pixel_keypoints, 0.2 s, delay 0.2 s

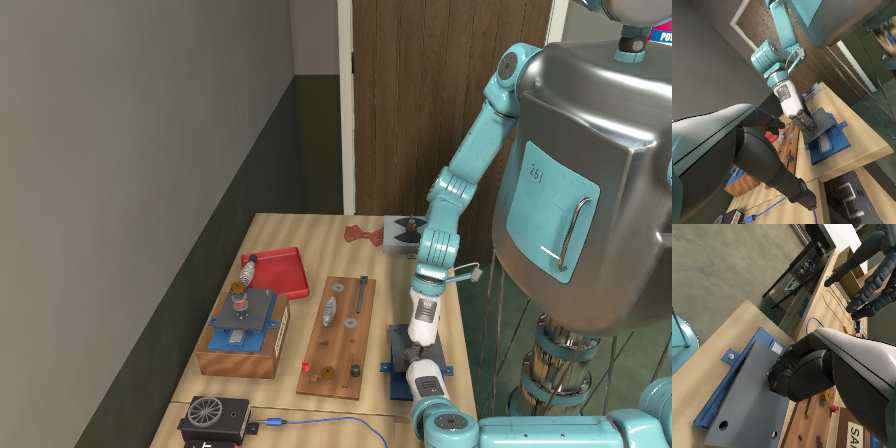R 166 248 1019, -5 63 77, -27 74 -62, 7, tips 15 34 124, 24 58 126, 6 56 125. L 139 287 840, -2 52 85, 13 85 -52, 96, tips 15 12 123, 24 -105 124, 6 -106 125. Base. Camera 825, -3 -85 -53

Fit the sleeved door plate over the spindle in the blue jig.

R593639500582676497579689502t503521492i497486495m500494497 L595727500t500500500i499500500
